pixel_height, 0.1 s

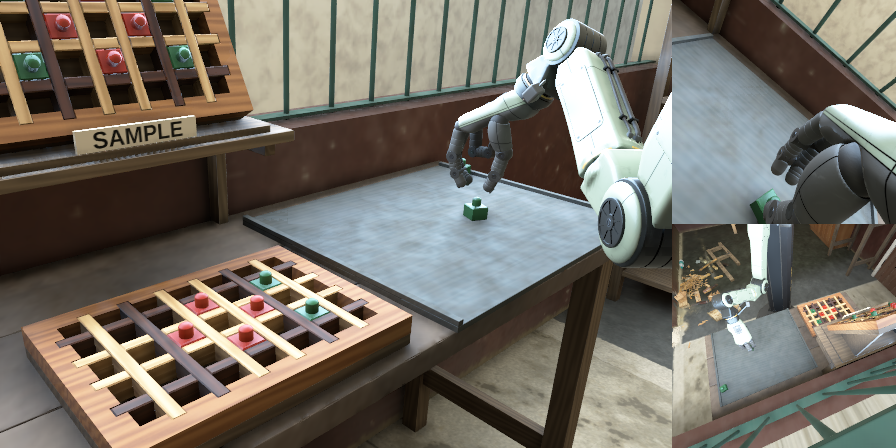R 254 308 990, 0 100 0, -75 0 67, 28, tips 19 32 148, 31 80 150, 8 80 150, -14 48 80. Base. Camera 393, 1 37 93, 100 -3 0

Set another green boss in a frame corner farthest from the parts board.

R479182076501500499499t500500500i500500500m500499500r500500500 B500500500
